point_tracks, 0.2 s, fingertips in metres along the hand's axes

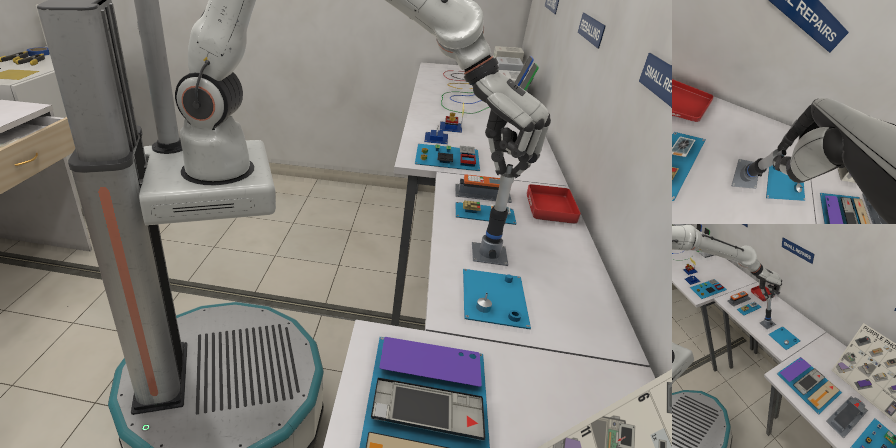R 354 -116 986, -1 86 51, 87 25 -42, 0, tips 21 53 176, 23 82 177, 9 62 98, -14 58 88, -31 57 79. Camera 621, 3 -85 -52
0: (520.0, 108.7, 0.925)
1: (503.2, 165.3, 0.990)
2: (513.2, 167.3, 0.982)
3 thumb: (0.021, 0.053, 0.176)
4 index: (0.023, 0.082, 0.177)
5 middle: (0.009, 0.062, 0.098)
6 ring: (-0.014, 0.058, 0.088)
7 little: (-0.031, 0.057, 0.079)

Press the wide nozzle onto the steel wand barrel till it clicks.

0: (517.7, 116.5, 0.933)
1: (500.8, 172.1, 0.998)
2: (510.7, 174.2, 0.990)
3 thumb: (0.022, 0.058, 0.175)
4 index: (0.023, 0.077, 0.176)
5 middle: (0.009, 0.062, 0.099)
6 ring: (-0.015, 0.058, 0.088)
7 little: (-0.030, 0.056, 0.080)
